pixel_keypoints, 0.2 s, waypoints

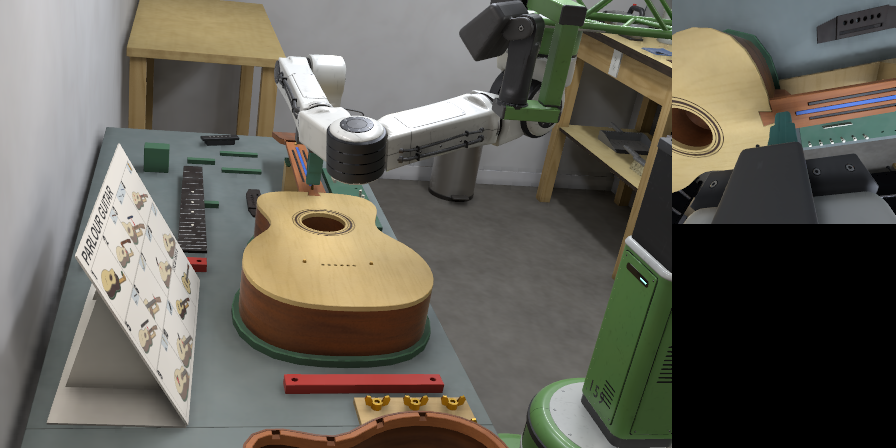R -48 -96 1724, -12 90 41, -17 -43 89, 0. Base. Camera 1624, 12 -90 -41

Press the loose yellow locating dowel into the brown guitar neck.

R483350500477433500476428500 B500500500
